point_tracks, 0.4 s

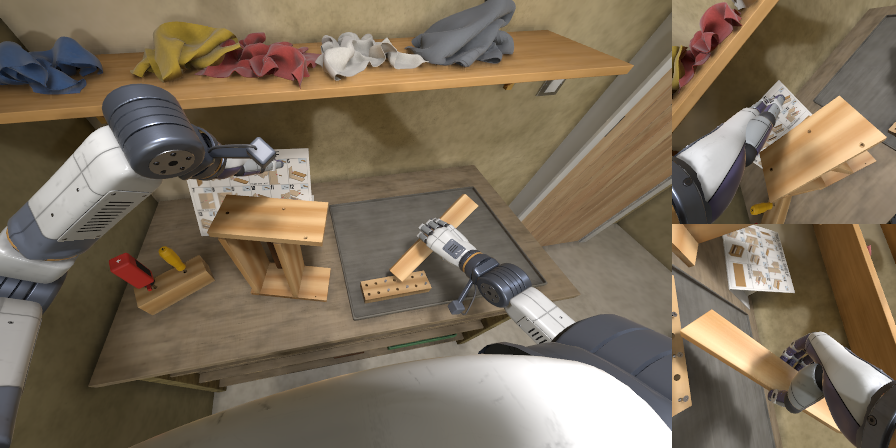R 270 45 685, 10 -12 99, -77 -64 0, 43, tips 15 15 125, 21 73 125, 5 73 125, -13 73 122, -28 83 110. L -159 -48 467, 0 64 77, -13 77 -63, 30, tips 56 -104 74, 26 -143 97, 5 -154 102, -18 -145 97, -40 -124 84. Base. Head -14 52. Camera 741, 0 -62 -79
0: (444.6, 248.4, 0.566)
1: (438.1, 245.9, 0.685)
2: (421.1, 231.9, 0.685)
3: (0.015, 0.015, 0.125)
4: (0.021, 0.073, 0.125)
5: (0.005, 0.073, 0.125)
6: (-0.013, 0.073, 0.122)
7: (-0.028, 0.083, 0.110)
10: (233.1, 143.1, 0.374)
11: (248.8, 207.4, 0.451)
12: (257.6, 189.5, 0.483)
13: (0.056, -0.104, 0.074)
14: (0.026, -0.143, 0.097)
15: (0.005, -0.154, 0.102)
16: (-0.018, -0.145, 0.097)
17: (-0.040, -0.124, 0.084)
base: (0.000, 0.000, 0.000)
head: (-0.243, 0.908)

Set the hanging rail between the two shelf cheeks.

0: (422.9, 268.2, 0.540)
1: (417.7, 248.6, 0.655)
2: (402.8, 240.8, 0.649)
3: (0.020, 0.074, 0.094)
4: (0.020, 0.037, 0.111)
5: (0.005, 0.054, 0.118)
6: (-0.012, 0.064, 0.120)
10: (233.2, 143.1, 0.375)
11: (248.8, 207.4, 0.452)
12: (257.7, 189.4, 0.483)
13: (0.055, -0.104, 0.074)
16: (-0.018, -0.144, 0.098)
17: (-0.040, -0.124, 0.085)
head: (-0.241, 0.908)
